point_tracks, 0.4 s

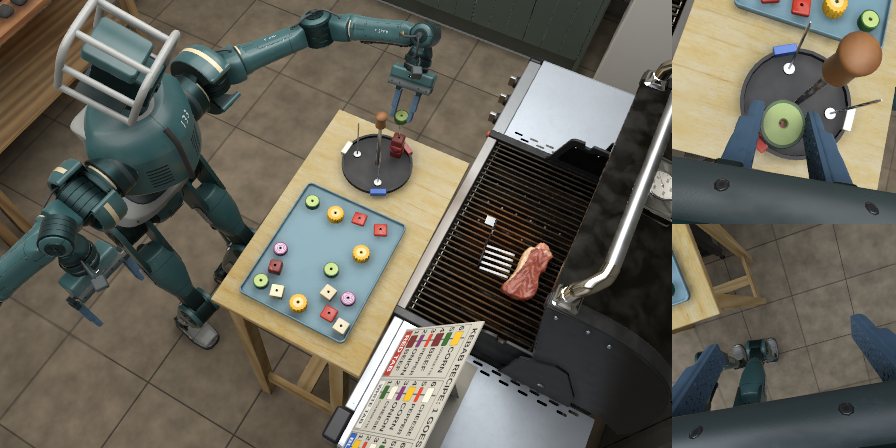R -443 148 1257, 24 61 75, -56 72 -41, 110. L 171 -285 1612, -23 86 46, -91 -36 20, 35. Base. Camera 1453, 0 -49 -87
0: (84.0, 262.6, 1.166)
1: (138.3, 271.9, 1.283)
2: (93.4, 321.4, 1.230)
10: (414.4, 68.8, 1.557)
11: (391.1, 110.1, 1.618)
12: (410.7, 116.9, 1.607)
base: (0.000, 0.000, 0.000)

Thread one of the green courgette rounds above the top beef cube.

0: (84.1, 262.5, 1.166)
1: (138.4, 271.9, 1.283)
2: (93.5, 321.3, 1.230)
10: (413.0, 76.8, 1.580)
11: (391.0, 117.6, 1.640)
12: (408.5, 123.7, 1.630)
